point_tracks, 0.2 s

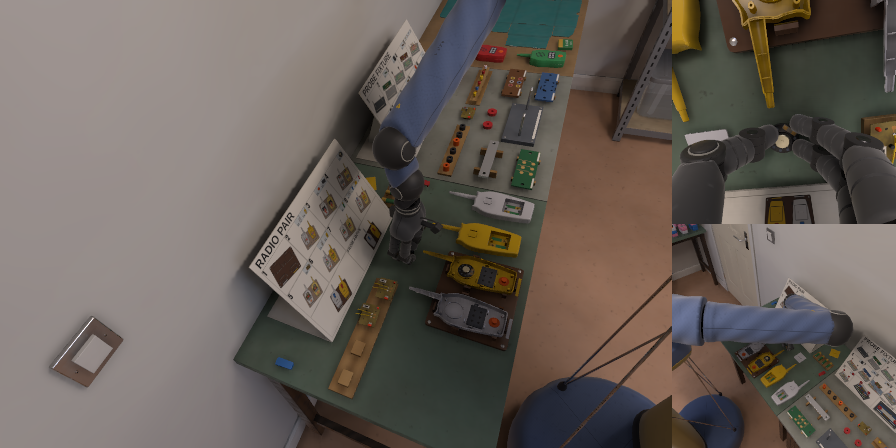R 198 68 1128, 17 59 79, -58 70 -41, 13, tips 0 -18 176, 15 16 177, -15 21 178. Base. Camera 979, -15 -61 -78
0: (407.5, 221.7, 1.034)
1: (412.0, 243.9, 1.135)
2: (405.7, 253.0, 1.121)
3: (0.000, -0.018, 0.176)
4: (0.015, 0.016, 0.177)
5: (-0.015, 0.021, 0.178)
base: (0.000, 0.000, 0.000)

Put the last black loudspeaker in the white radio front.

0: (413.4, 219.9, 0.995)
1: (415.5, 245.0, 1.094)
2: (412.3, 250.9, 1.085)
3: (0.000, -0.012, 0.174)
4: (0.015, 0.014, 0.176)
5: (-0.015, 0.015, 0.176)
